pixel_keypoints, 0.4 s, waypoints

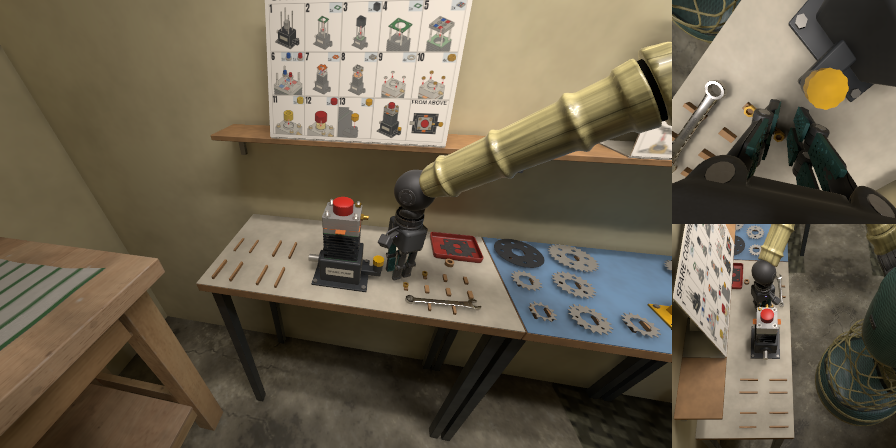R 166 117 674, -1 82 58, -32 -55 77, 21. Camera 509, 0 -82 -57

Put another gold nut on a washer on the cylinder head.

R569511502563569514559562490
